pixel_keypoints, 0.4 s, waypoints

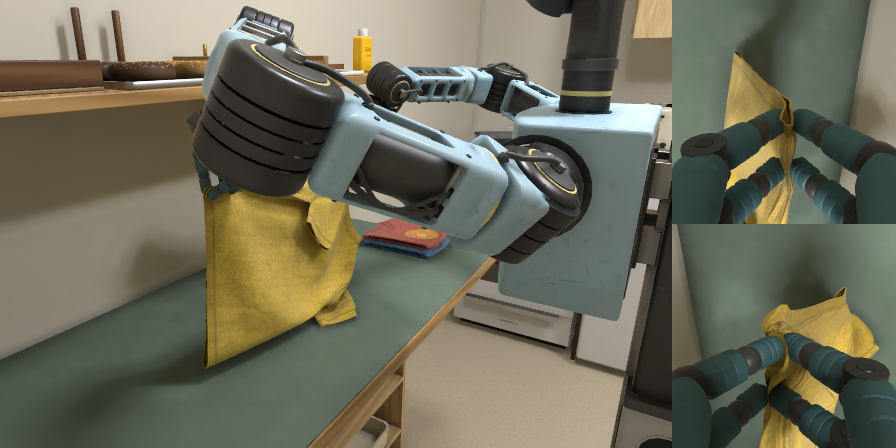R 24 -87 1060, -35 80 49, 78 54 -33, 0, tips 19 -7 127, 19 5 132, -19 -3 128, -19 -17 129. L -169 -56 747, -34 80 50, -77 -54 33, 0, tips 19 11 131, 19 -4 132, -19 -5 132, -19 10 132. Base. Camera 1315, -1 -95 -32

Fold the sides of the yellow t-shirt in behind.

R548323467526405465533410464t500520489i500461468m500471475r500534479 L423275452401396450412404448t500471482i500540466m500538468r500459469 B500500500
